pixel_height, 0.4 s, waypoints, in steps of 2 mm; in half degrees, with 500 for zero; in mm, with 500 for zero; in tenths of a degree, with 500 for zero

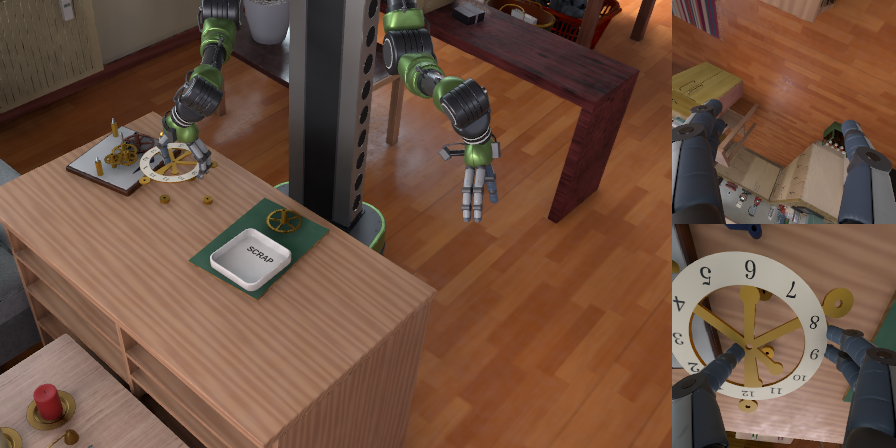R -328 1181 1516, 1 100 0, 92 -1 -38, 85, tips 0 -51 145, 12 51 146, -12 50 146. L 355 1016 1205, 15 88 -45, 48 33 81, 126, tips 0 75 145, 12 -74 147, -12 -74 147. Base. Camera 2073, 3 67 74, 100 -4 0

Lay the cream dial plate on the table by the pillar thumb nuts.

R197191413500503500485t500516499i500485500m500487500 L482204528500500500500 B500500500
